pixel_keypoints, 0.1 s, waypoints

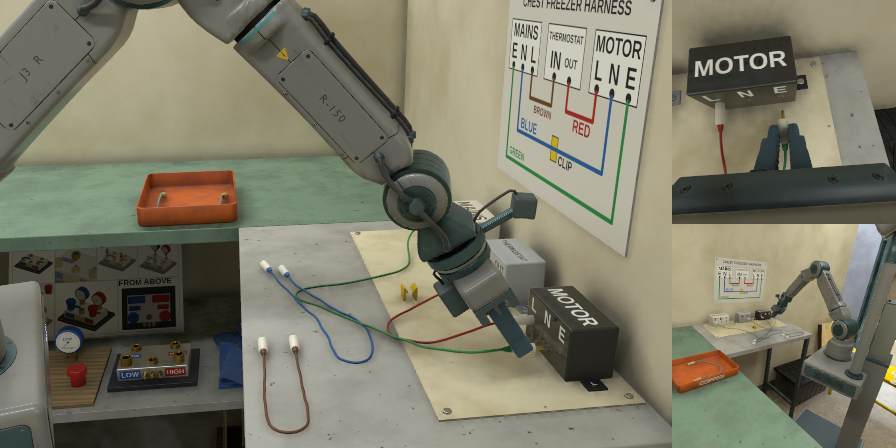R 210 135 814, 56 77 31, 10 32 -94, 10. Camera 444, 0 -95 -33

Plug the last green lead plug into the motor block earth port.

R632562502679670499684682511
